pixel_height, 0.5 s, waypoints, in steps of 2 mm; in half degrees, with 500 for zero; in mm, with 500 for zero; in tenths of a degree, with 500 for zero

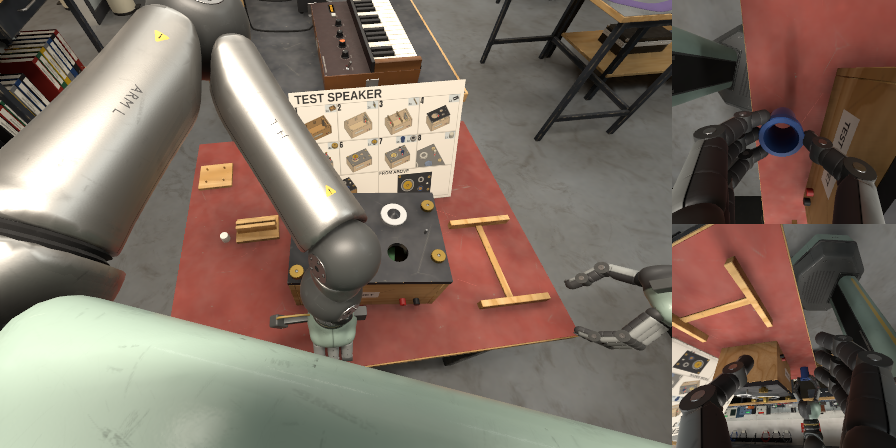R 429 509 147, -57 82 7, -12 0 -99, 70, tips 0 -45 145, 23 44 147, 0 43 147, -23 43 147. L -8 582 124, -1 100 0, -5 0 100, 44, tips 0 29 144, 23 -24 145, 0 -33 147, -23 -24 145. Base. Camera 1473, 0 85 53, 100 0 0

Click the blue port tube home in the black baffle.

R583307482500500500501t500500500i500500500m500500500r500501500 L397294511500500500485t500476492i500510497m500522495r500511497 B500500500
